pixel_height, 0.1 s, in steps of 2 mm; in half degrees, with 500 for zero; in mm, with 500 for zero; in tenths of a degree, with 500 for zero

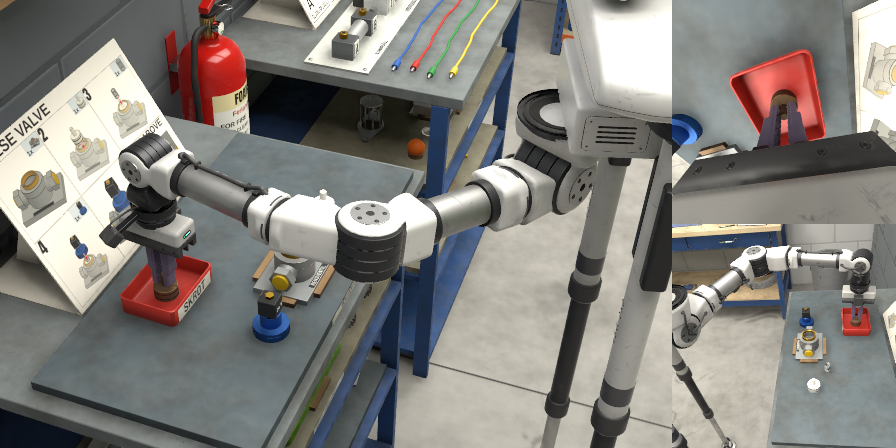R -274 1054 1197, 0 100 0, -89 0 46, 11. Base. Camera 1997, 0 62 78, 100 0 0

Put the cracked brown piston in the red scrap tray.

R163275471500500500515 B500500500
